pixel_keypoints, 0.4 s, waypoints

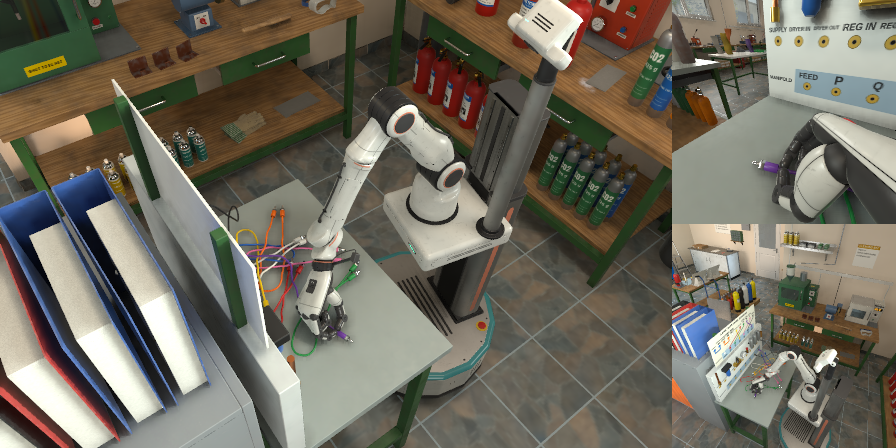R 1 319 1571, 41 81 41, -65 58 -50, 0, tips 24 54 154, 27 74 157, 9 61 101, -14 57 90, -30 56 81. Base. Camera 1409, 1 -64 -77

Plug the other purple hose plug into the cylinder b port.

R482614498501657498497664498t501507497i501493496m500500493r500501493l500502495 B500500500
